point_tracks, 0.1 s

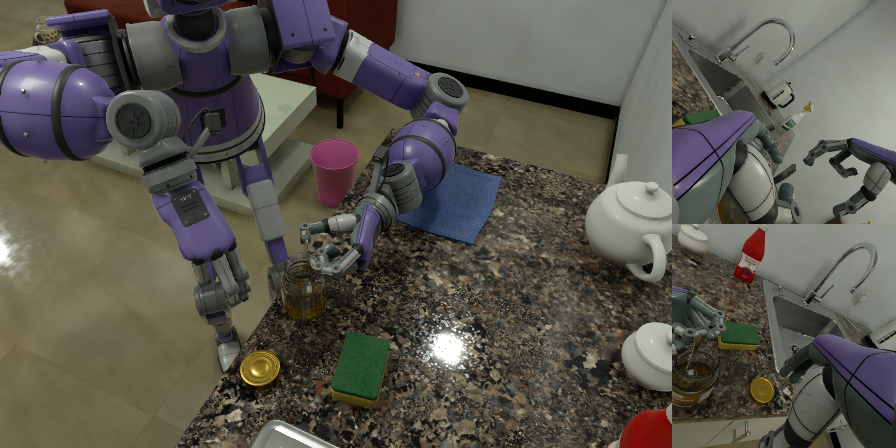R -154 67 710, 1 71 71, 57 58 -58, 73, tips 15 3 125, 24 91 126, 6 90 125, -10 40 66. L -50 42 764, -95 22 -21, -30 -67 67, 16, tips 17 -25 106, 17 -68 108, 7 -44 73, -10 -40 65. Camera 694, -1 -70 -71
0: (204.2, 208.4, 0.625)
1: (206.0, 251.9, 0.737)
2: (236.3, 295.8, 0.683)
3: (0.015, 0.003, 0.125)
4: (0.024, 0.091, 0.126)
5: (0.006, 0.090, 0.125)
6: (-0.010, 0.040, 0.066)
10: (378.4, 233.6, 0.789)
11: (297.6, 243.4, 0.776)
12: (303.9, 260.9, 0.752)
13: (0.017, -0.025, 0.106)
14: (0.017, -0.068, 0.108)
15: (0.007, -0.044, 0.073)
16: (-0.010, -0.040, 0.065)

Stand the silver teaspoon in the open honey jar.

0: (204.2, 208.4, 0.625)
1: (206.0, 251.8, 0.737)
2: (236.4, 295.9, 0.683)
5: (0.006, 0.091, 0.125)
10: (391.0, 228.0, 0.789)
11: (309.2, 234.6, 0.781)
12: (318.6, 258.6, 0.747)
13: (0.015, -0.016, 0.107)
14: (0.016, -0.078, 0.107)
15: (0.007, -0.044, 0.074)
